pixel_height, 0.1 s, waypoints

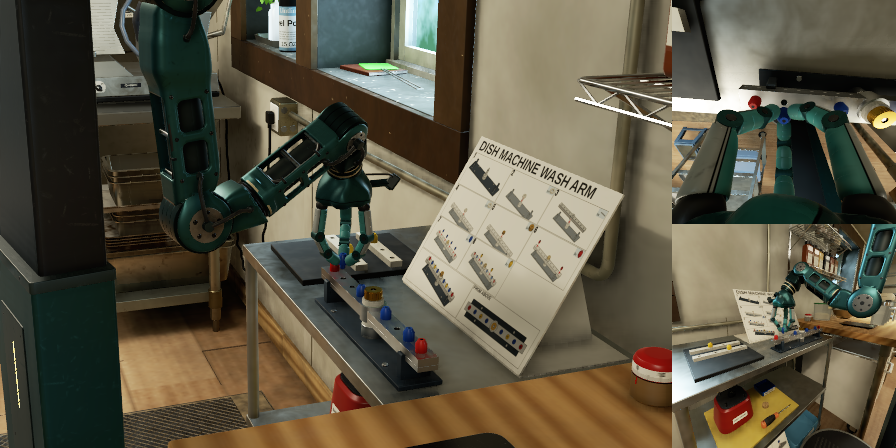R 17 524 1521, 0 100 1, -9 1 -100, 11, tips 0 -14 151, 12 7 152, -12 7 152. Base. Camera 621, 0 29 96, 100 -1 0

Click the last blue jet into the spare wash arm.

R343258091500500500489t500512494i483491490m518489489 B501500500
